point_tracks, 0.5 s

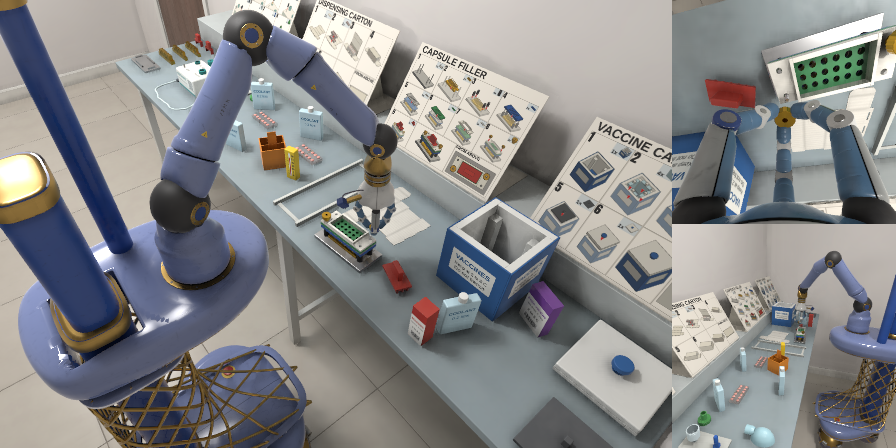R 95 5 1131, 1 71 70, 4 -70 71, 17, tips 0 -15 146, 14 9 145, -16 9 146. Base. Camera 906, 0 -72 -69
0: (375.5, 188.2, 1.047)
1: (373.0, 230.5, 1.118)
2: (372.8, 219.9, 1.145)
3: (0.000, -0.015, 0.146)
4: (0.014, 0.009, 0.145)
5: (-0.016, 0.009, 0.146)
base: (0.000, 0.000, 0.000)

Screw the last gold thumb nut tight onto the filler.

0: (371.5, 191.5, 1.052)
1: (369.3, 231.2, 1.128)
2: (369.3, 224.8, 1.144)
3: (-0.001, 0.000, 0.138)
4: (-0.006, 0.000, 0.133)
5: (0.007, -0.002, 0.132)
